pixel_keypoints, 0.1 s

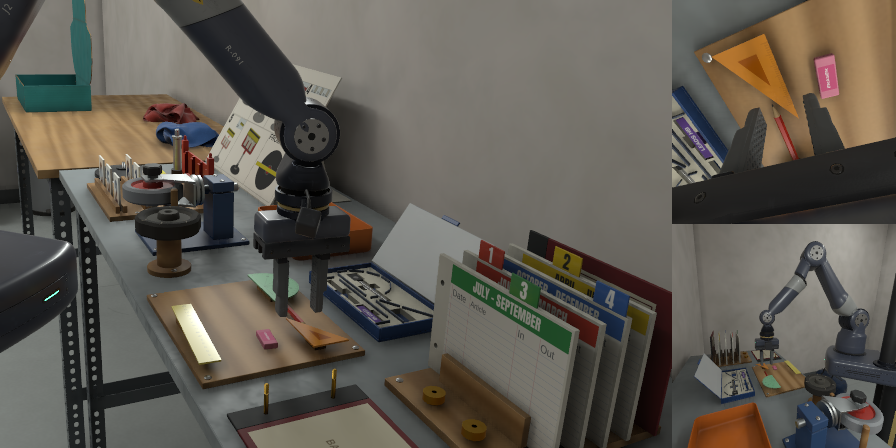R -47 101 914, -5 95 31, -92 7 -39, 36. Base. Camera 426, 5 -95 -31

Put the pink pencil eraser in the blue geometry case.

R442489479460622479418628480 B500500500
